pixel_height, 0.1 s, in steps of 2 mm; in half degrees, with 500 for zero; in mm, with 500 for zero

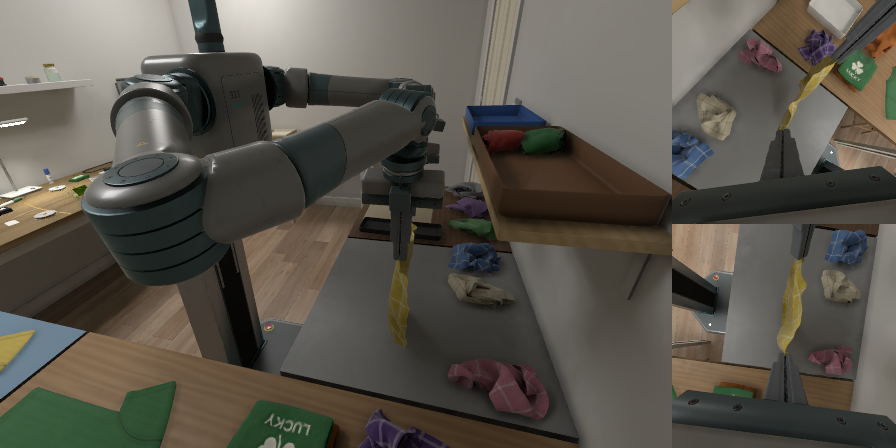R 105 335 517, 4 99 15, 96 0 -28, 2. L 161 343 711, -9 94 -33, -86 -24 -45, 1. Camera 1377, -2 46 89, 100 5 0

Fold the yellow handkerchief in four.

R399253519500500500498 L408212515500500500499
